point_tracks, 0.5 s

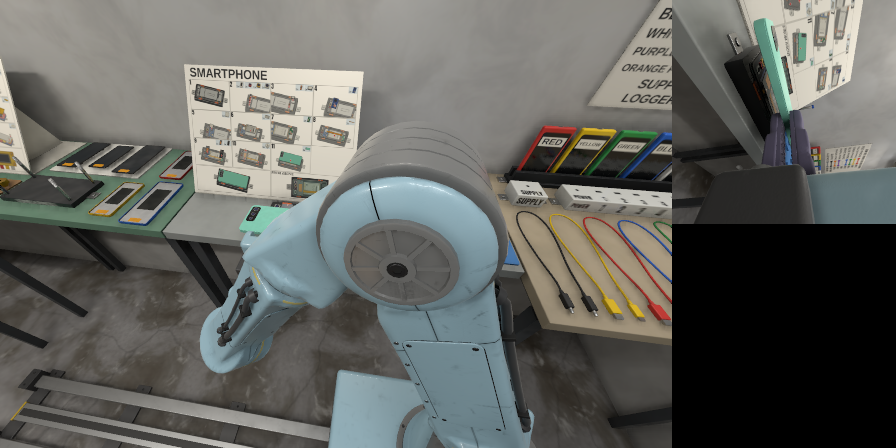R -118 26 501, 14 -71 69, -1 -69 -72, 6. Base. Head 8 46. Camera 427, 0 -70 -72
0: (254.4, 290.0, 0.418)
1: (277.1, 240.4, 0.510)
2: (274.8, 231.7, 0.491)
base: (0.000, 0.000, 0.000)
head: (0.140, 0.802)

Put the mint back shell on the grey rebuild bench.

0: (254.3, 290.1, 0.418)
1: (276.8, 239.4, 0.508)
2: (275.0, 232.8, 0.494)
base: (0.000, 0.112, 0.000)
